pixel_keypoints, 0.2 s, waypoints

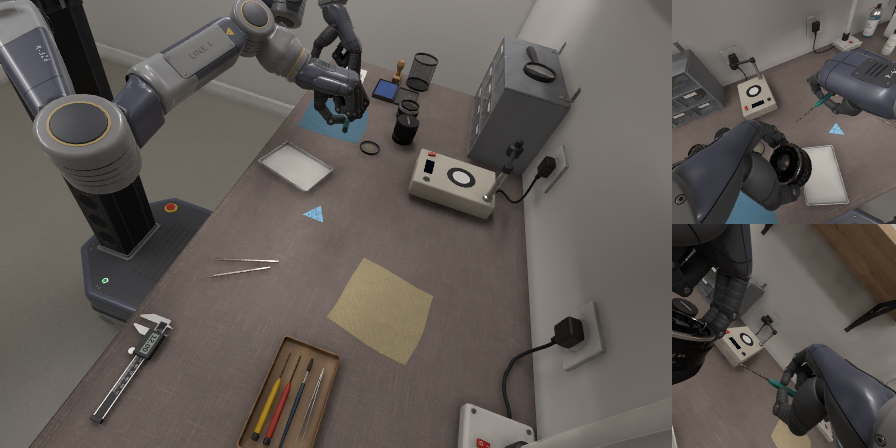R 26 -192 693, 27 73 62, 96 -19 -19, 0, tips 18 35 107, 19 54 109, 7 45 64, -10 43 57, -22 42 52. L -20 -311 773, -47 75 48, -87 -48 -9, 54, tips 13 -12 124, 24 -81 126, 6 -80 125, -10 -43 56, -22 -41 51. Camera 596, 16 -64 -75

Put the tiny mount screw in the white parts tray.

R506275527517367524527363524t500505498i500496498m500500500l500500500 L517197499478271500501293499t504458487i498522497m500522493r500500500l500500500
